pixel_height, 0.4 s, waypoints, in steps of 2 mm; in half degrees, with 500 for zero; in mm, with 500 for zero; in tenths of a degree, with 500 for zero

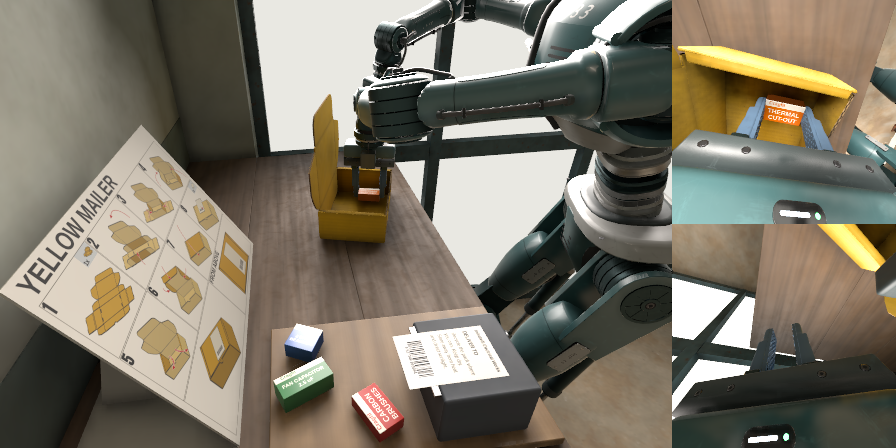R 107 343 1032, -7 99 8, -82 -1 -58, 24. L 66 444 850, 0 100 0, 99 0 -16, 49. Base. Camera 1296, -1 53 85, 100 3 0

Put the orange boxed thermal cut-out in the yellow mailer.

R380123476499500500500 L368195420500501500495 B500500500
